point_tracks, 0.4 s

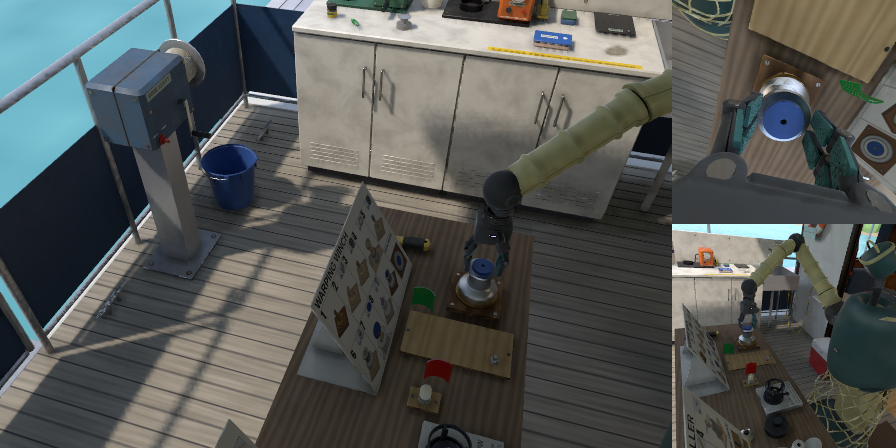R 365 96 1379, 0 74 67, -98 -14 15, 64. Camera 1960, 0 -74 -68
0: (492.2, 226.2, 1.298)
1: (500.2, 264.4, 1.372)
2: (465.5, 259.2, 1.385)

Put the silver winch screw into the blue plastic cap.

0: (497.1, 224.7, 1.264)
1: (499.1, 262.5, 1.342)
2: (475.3, 260.3, 1.347)
